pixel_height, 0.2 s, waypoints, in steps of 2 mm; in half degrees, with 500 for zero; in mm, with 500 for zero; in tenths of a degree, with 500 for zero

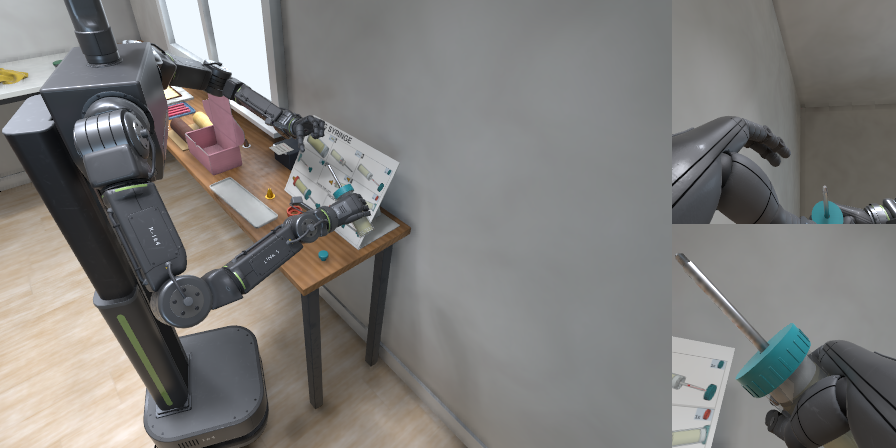R 55 623 813, 34 63 70, 79 -59 14, 0, tips 14 30 102, 18 47 103, 4 35 98, -10 41 100, -24 54 91. L -69 524 985, 18 23 -96, -64 76 7, 59, tips 13 -3 105, 20 -75 105, 6 -75 106, -9 -34 55, -18 -33 50. Base. Camera 1725, 0 64 77, 100 0 0

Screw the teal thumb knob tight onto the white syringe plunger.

R368219552509509491500t501521492i499491497m500499500r500499500l500499500 L320176556534476530488t500494500i499506500m500507500r500500500l500500500 B500500500
